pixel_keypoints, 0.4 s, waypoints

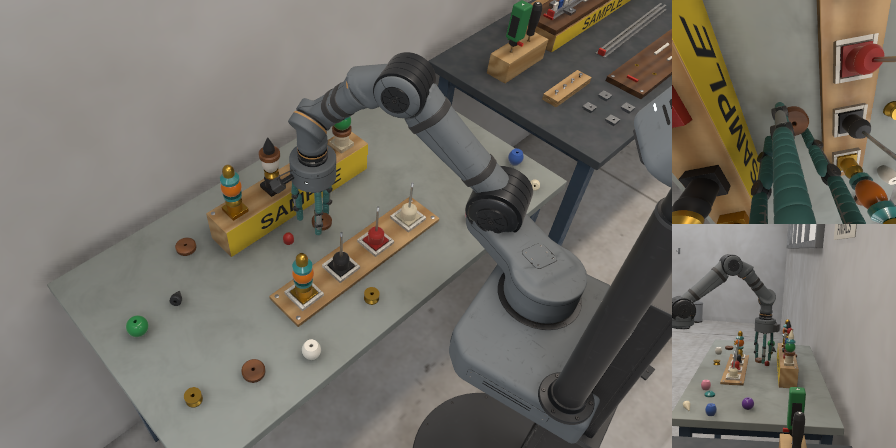R -50 -14 1486, -1 65 76, 96 21 -17, 56. Base. Camera 2027, 0 -65 -76

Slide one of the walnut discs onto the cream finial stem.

R539381455521443450550438464 B500500500
